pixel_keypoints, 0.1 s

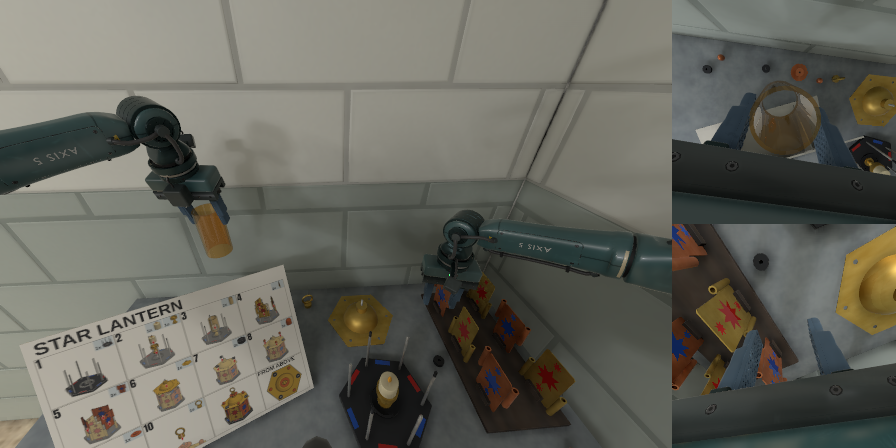R 250 186 564, 0 85 53, -98 -11 17, 48. L -273 -14 501, 0 65 76, 100 2 -2, 56. Base. Camera 618, 0 -85 -53

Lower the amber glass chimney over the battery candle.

R614556500 L361421434407495433376490454 B500500500
